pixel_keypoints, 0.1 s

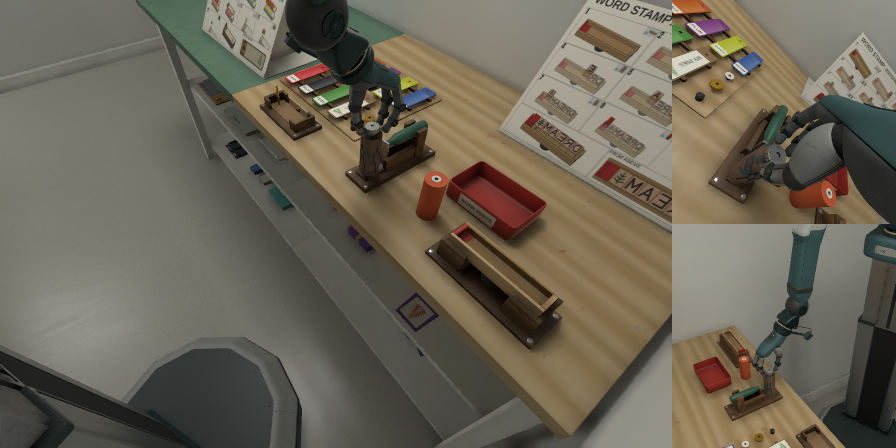R 66 -179 621, 1 63 78, 83 -44 34, 29, tips 19 24 124, 22 70 126, 0 66 126. Base. Camera 502, -1 -63 -78

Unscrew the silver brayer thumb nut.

R541251500528356504543346496t501512498i497492498m502492498 B500500500
